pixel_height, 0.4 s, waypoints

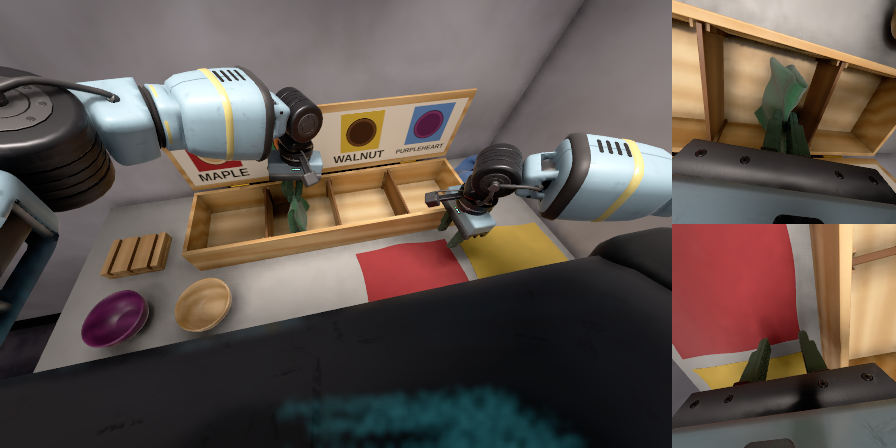R 278 474 293, 1 100 0, -20 1 98, 40. L -105 422 375, -17 98 -4, -96 -18 -19, 8. Base. Head -12 55. Camera 549, 0 82 57, 100 0 0

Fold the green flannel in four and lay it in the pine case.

L293195127500500500496
